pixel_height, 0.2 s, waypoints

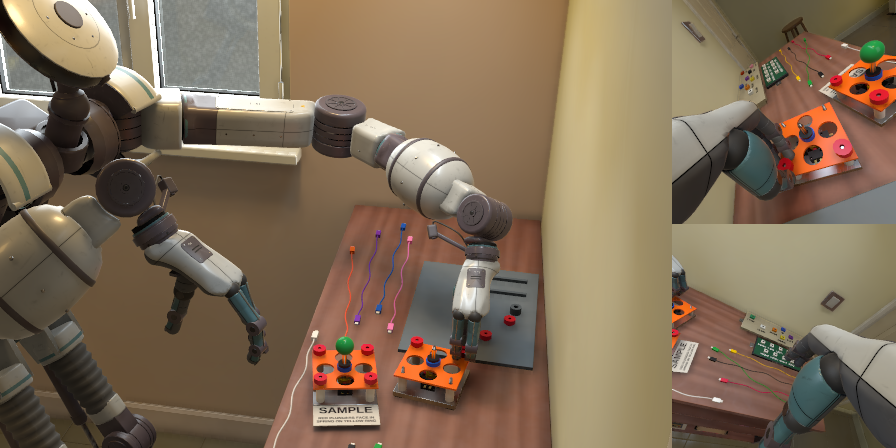R -170 741 1108, 0 100 0, 92 0 -40, 119, tips 21 -14 152, 30 130 154, 6 130 155. L 255 987 1442, 0 100 -1, 14 1 99, 14, tips 22 -40 153, 35 -74 155, 8 -74 154. Base. Camera 1059, 0 45 89, 100 -1 0

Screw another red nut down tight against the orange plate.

R214333319 L463345073499481500501t500501500i500499500m500499500 B500500500
